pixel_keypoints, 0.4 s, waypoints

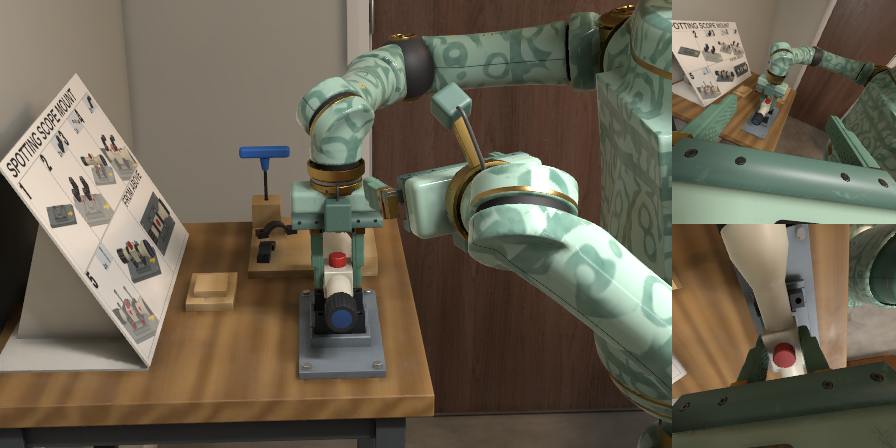R 2 65 1405, 2 93 37, 100 -3 3, 36. L 91 -42 1015, -22 -19 96, 96 -20 18, 110. Base. Camera 666, -1 -93 -37

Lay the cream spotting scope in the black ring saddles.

R500448501484583501520581501 L644462500 B500500500
